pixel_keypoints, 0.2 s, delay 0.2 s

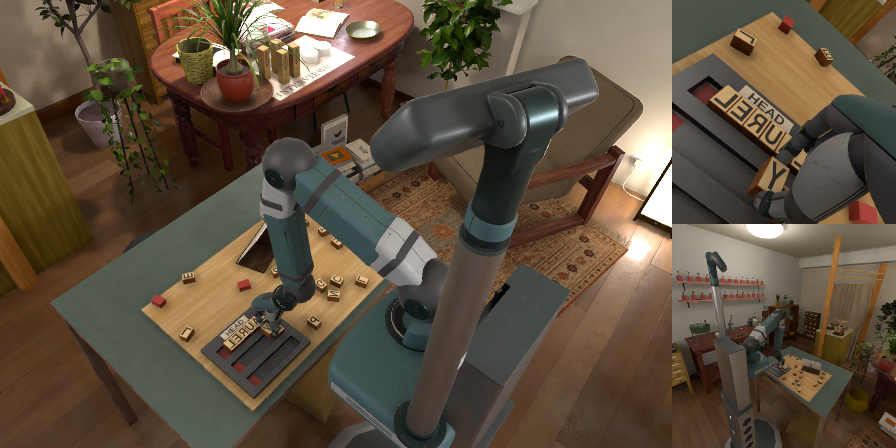R -179 272 1371, 1 79 61, -77 -38 51, 18, tips 15 24 124, 15 71 125, 7 44 69. Base. Camera 1247, 3 -69 -72

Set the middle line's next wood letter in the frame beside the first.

R427605501435656504429650498t500503499i500496499m500500500 B500500500
